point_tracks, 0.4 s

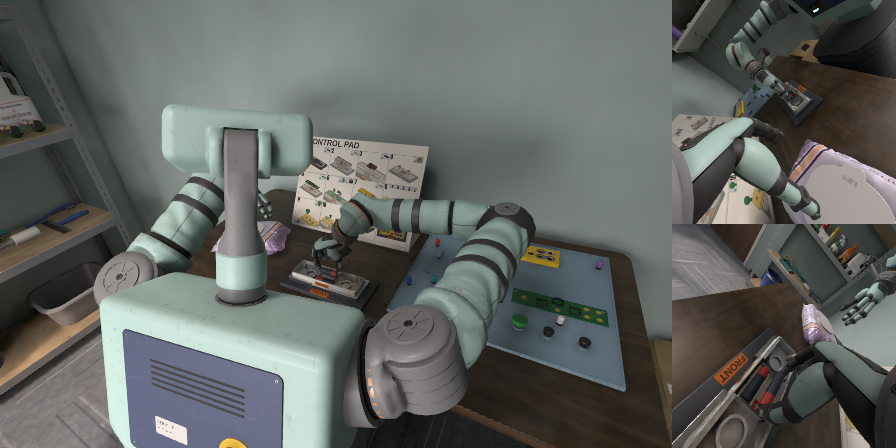R -21 114 867, 9 85 52, -86 -19 47, 30, tips 13 9 104, 12 65 105, 5 38 52. L -240 -34 992, 9 85 51, -88 -17 45, 81, tips 13 10 103, 18 -89 104, 3 -90 105. Base. Camera 1342, -9 -85 -52
0: (321.7, 227.9, 0.805)
1: (335.2, 270.0, 0.855)
2: (318.6, 265.0, 0.879)
3: (0.013, 0.009, 0.104)
4: (0.012, 0.065, 0.105)
5: (0.005, 0.038, 0.052)
10: (243.6, 173.7, 0.930)
11: (240.3, 208.9, 1.014)
12: (266.6, 214.3, 0.969)
13: (0.013, 0.010, 0.103)
14: (0.018, -0.089, 0.104)
15: (0.003, -0.090, 0.105)
base: (0.000, 0.000, 0.000)

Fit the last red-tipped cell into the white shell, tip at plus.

0: (321.3, 228.8, 0.805)
1: (332.4, 269.9, 0.859)
2: (320.9, 266.4, 0.876)
3: (0.014, 0.023, 0.103)
4: (0.014, 0.051, 0.102)
5: (0.005, 0.037, 0.053)
10: (243.3, 173.7, 0.930)
11: (240.0, 209.0, 1.014)
12: (266.4, 214.4, 0.969)
